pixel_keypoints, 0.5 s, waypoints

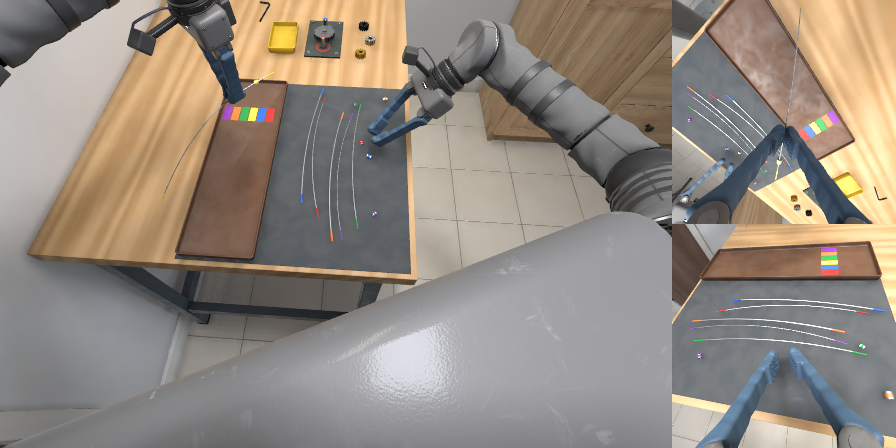R 91 -196 736, -68 45 58, -19 -87 45, 15. L -184 -237 605, 7 42 91, -64 -68 36, 0. Camera 605, 0 -46 -89

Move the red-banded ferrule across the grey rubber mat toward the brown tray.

R588302511545365510541348510 L363199514385289511394294517
